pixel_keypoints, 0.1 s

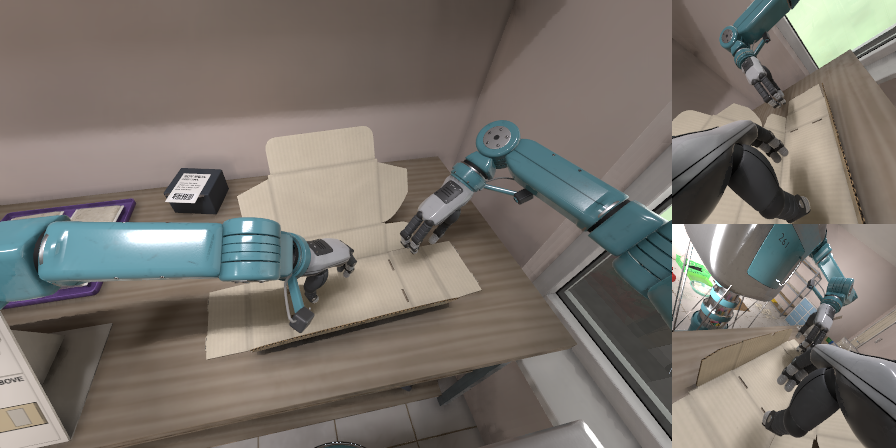R 180 37 575, -12 72 68, -87 25 -42, 41, tips 15 19 124, 21 75 126, 4 75 126. L -11 108 510, 1 64 77, -72 54 -44, 61, tips 15 -9 124, 21 -85 125, 4 -84 125. Base. Head -11 48. Camera 557, 0 -67 -74

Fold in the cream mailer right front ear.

R609457500598519502574533498t500500500i501500500m500499500 L490530527473603529511567519t500500500i500500500m500500500 B500500500 E500500
